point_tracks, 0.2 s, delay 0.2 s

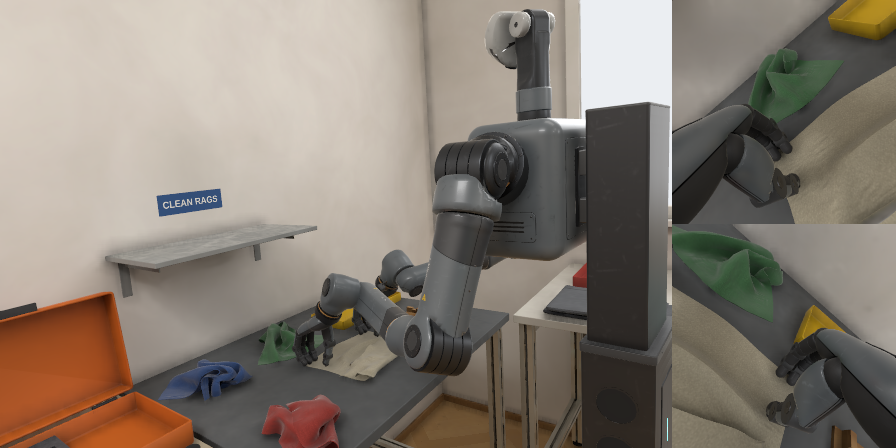R 97 308 1325, 10 99 12, -77 0 64, 32, tips 17 23 124, 26 71 124, 6 71 124, -15 71 121. L -42 342 1158, 10 99 12, 77 0 -63, 27, tips 17 -27 123, 26 -71 124, 6 -72 124, -15 -69 121. Base. Camera 502, -8 -99 -13
0: (364.8, 288.9, 1.311)
1: (375.8, 330.4, 1.309)
2: (361.3, 327.8, 1.342)
3: (0.017, 0.023, 0.124)
4: (0.026, 0.071, 0.124)
5: (0.006, 0.071, 0.124)
6: (-0.015, 0.071, 0.121)
10: (313.4, 312.1, 1.143)
11: (325.5, 359.5, 1.143)
12: (311.6, 356.0, 1.173)
13: (0.017, -0.027, 0.123)
14: (0.026, -0.071, 0.124)
15: (0.006, -0.072, 0.124)
16: (-0.015, -0.069, 0.121)
base: (0.000, 0.000, 0.000)

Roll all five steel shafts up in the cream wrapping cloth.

0: (365.1, 291.0, 1.312)
1: (374.2, 332.0, 1.314)
2: (364.6, 330.4, 1.336)
3: (0.018, 0.036, 0.121)
4: (0.026, 0.064, 0.123)
5: (0.006, 0.068, 0.123)
6: (-0.014, 0.065, 0.121)
10: (313.8, 314.8, 1.144)
11: (326.2, 362.2, 1.142)
12: (312.4, 359.0, 1.172)
14: (0.026, -0.068, 0.125)
15: (0.006, -0.069, 0.124)
16: (-0.015, -0.066, 0.121)
